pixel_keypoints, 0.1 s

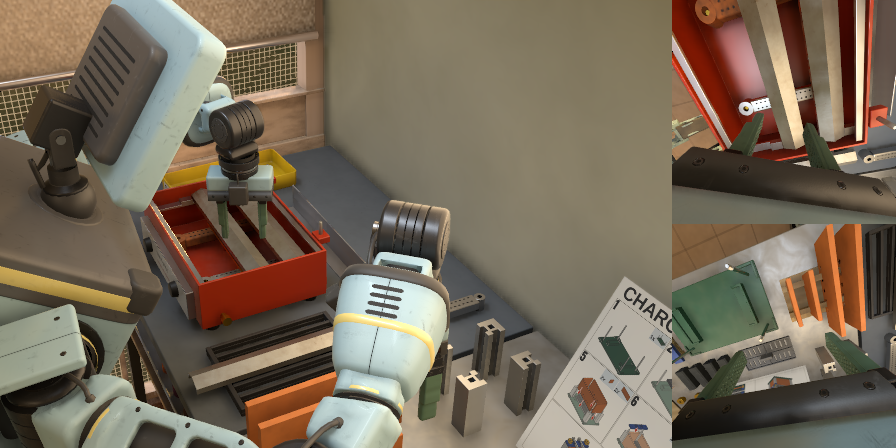R 85 189 1030, 0 85 53, -37 -49 79, 110. L -165 11 1499, 0 85 52, 100 0 -1, 56. Base. Camera 943, 0 -85 -53

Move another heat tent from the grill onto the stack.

R572610500 L395401528419483533379491521 B500500500
